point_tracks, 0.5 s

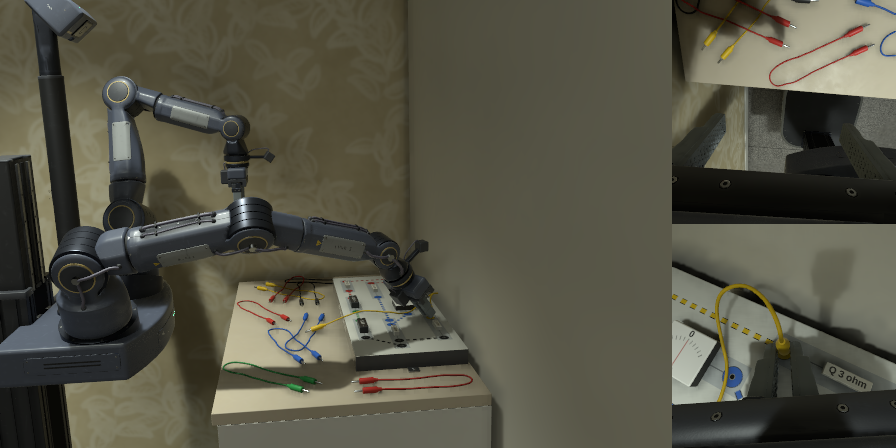R 217 207 1535, 53 67 52, 58 16 -80, 11. L -259 -35 1741, 3 98 20, 9 19 -98, 110. Base. Camera 1371, -3 -98 -20
0: (401.9, 278.3, 1.472)
1: (421.5, 307.9, 1.547)
2: (430.5, 311.4, 1.522)
10: (236.5, 165.9, 1.717)
11: (237.7, 214.5, 1.677)
12: (240.6, 206.1, 1.805)
base: (0.000, 0.000, 0.000)

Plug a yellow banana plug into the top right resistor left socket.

0: (401.9, 277.6, 1.473)
1: (423.2, 307.9, 1.543)
2: (429.0, 310.1, 1.527)
10: (236.1, 165.9, 1.717)
11: (237.4, 214.5, 1.677)
12: (240.2, 206.0, 1.804)
